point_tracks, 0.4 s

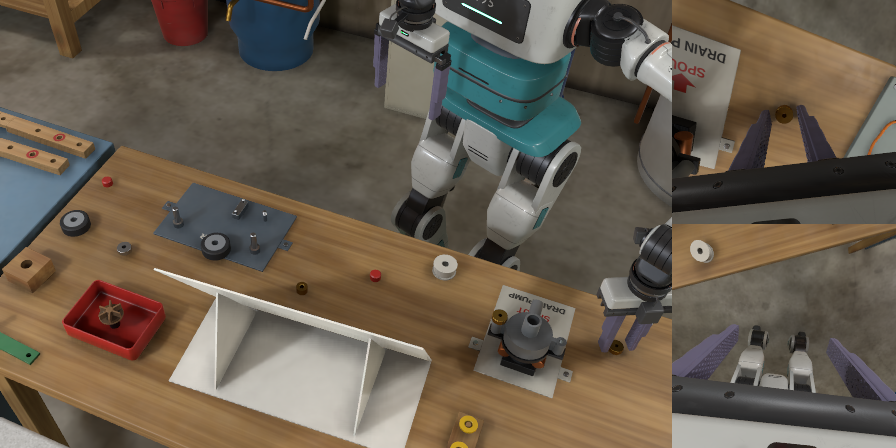R 138 -249 1449, -1 67 74, -71 -53 47, 128. L 501 210 1330, 0 66 75, 100 -5 5, 38. Base. Camera 2002, 1 -67 -74
0: (411.3, 41.9, 1.360)
1: (435.6, 112.1, 1.414)
2: (378.0, 78.0, 1.484)
10: (637.6, 301.7, 1.240)
11: (632.9, 340.3, 1.331)
12: (601.0, 342.3, 1.328)
base: (0.000, 0.000, 0.000)

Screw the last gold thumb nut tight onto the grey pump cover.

0: (411.1, 42.1, 1.360)
1: (435.5, 112.2, 1.414)
2: (377.9, 78.1, 1.484)
10: (636.0, 305.4, 1.248)
11: (621.0, 344.3, 1.338)
12: (610.1, 345.0, 1.337)
